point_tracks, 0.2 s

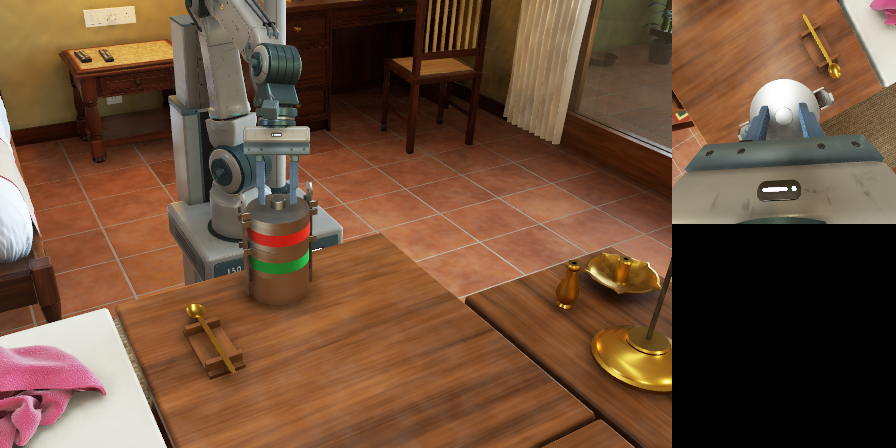R -101 -45 1150, 0 100 9, -100 1 -6, 42. Base. Camera 1530, 2 -87 -50
0: (275.7, 126.4, 1.139)
1: (294.6, 196.7, 1.152)
2: (258.3, 196.9, 1.148)
base: (0.000, 0.000, 0.000)

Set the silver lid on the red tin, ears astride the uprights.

0: (275.9, 126.7, 1.139)
1: (300.4, 197.0, 1.153)
2: (252.5, 197.2, 1.148)
